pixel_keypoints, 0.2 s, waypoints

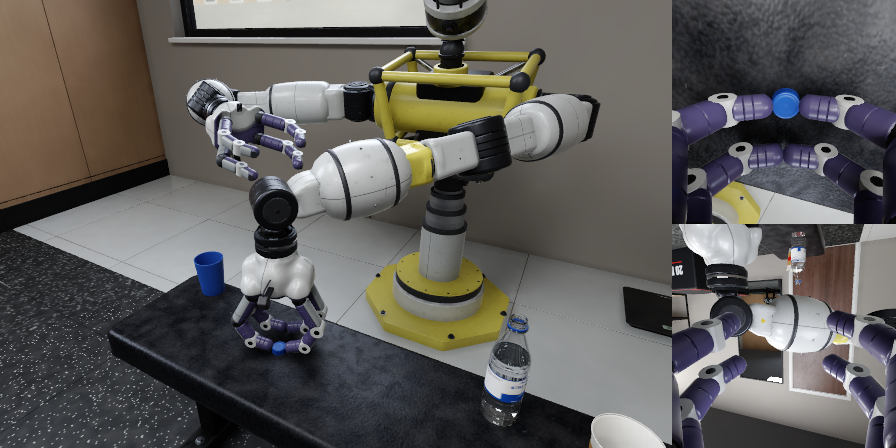R -141 -155 954, 63 54 -55, 76 -28 59, 100, tips 29 -63 234, 29 63 235, -29 63 235, -29 -63 235. L -117 264 923, 1 90 43, -99 -6 14, 26, tips 29 27 211, 29 -24 211, -29 -12 206, -29 11 206. Camera 1070, -1 -90 -43

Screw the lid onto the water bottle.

R412366500417406502458392498t500500500i500500500m500500500r500500500 L445593483442661482455662487t500492496i500512495m500501500r500499499
